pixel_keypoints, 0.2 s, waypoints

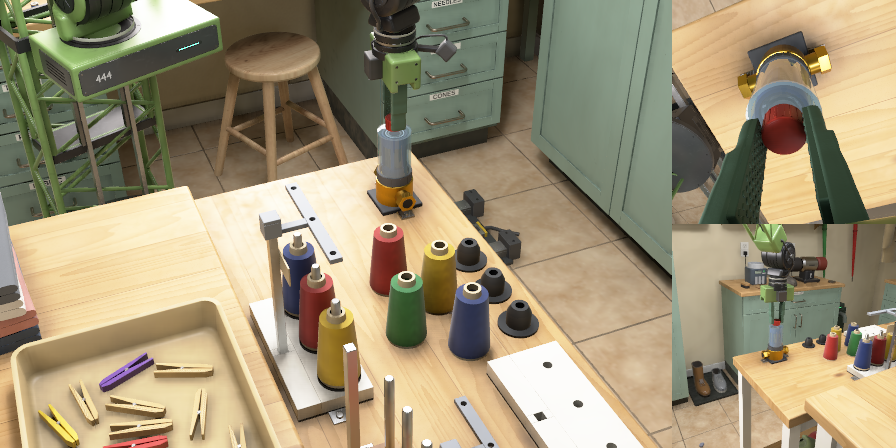R 93 -159 1522, 3 80 59, 26 57 -78, 27. Base. Camera 930, -4 -80 -60

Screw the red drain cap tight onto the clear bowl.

R557248500555346493559354507 B500500500
